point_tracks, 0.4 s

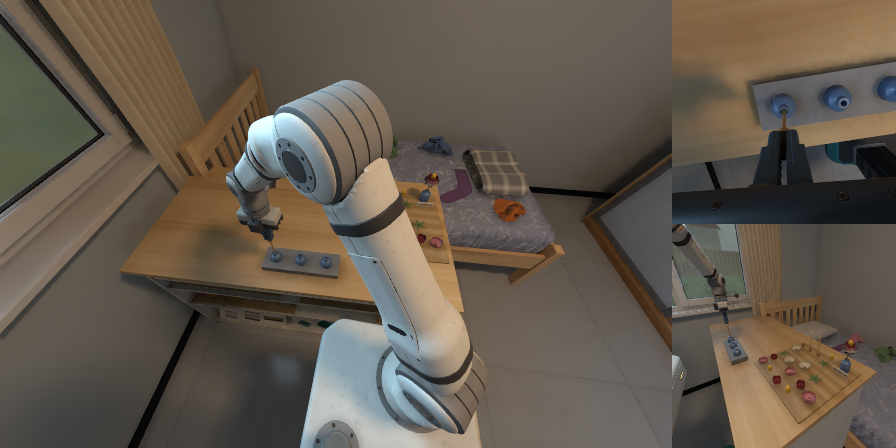R -211 37 720, 0 61 79, 98 16 -13, 5. Base. Camera 757, 0 -61 -79
0: (257.1, 209.6, 0.625)
1: (263.8, 234.2, 0.721)
2: (271.3, 235.5, 0.718)
base: (0.000, 0.000, 0.000)

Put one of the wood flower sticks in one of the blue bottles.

0: (261.0, 219.7, 0.658)
1: (265.1, 241.3, 0.756)
2: (276.0, 243.2, 0.751)
